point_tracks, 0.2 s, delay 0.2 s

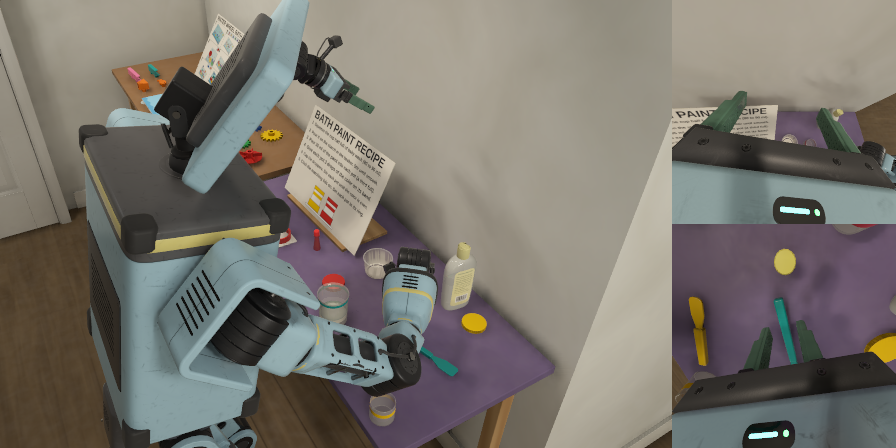R 173 255 1451, -1 80 60, 70 -42 57, 35. L 61 -309 1459, 77 31 55, 31 58 -75, 98. Base. Camera 1127, 0 -79 -61
0: (409.5, 291.3, 1.379)
1: (398.3, 333.0, 1.436)
2: (412.5, 321.3, 1.467)
10: (321.7, 75.7, 1.392)
11: (368.2, 108.0, 1.414)
12: (352.0, 87.8, 1.503)
base: (0.000, 0.000, 0.000)

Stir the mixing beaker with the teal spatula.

0: (408.3, 299.5, 1.395)
1: (397.5, 340.3, 1.452)
2: (411.5, 328.5, 1.483)
10: (321.6, 75.6, 1.392)
11: (368.2, 107.9, 1.414)
12: (352.0, 87.7, 1.503)
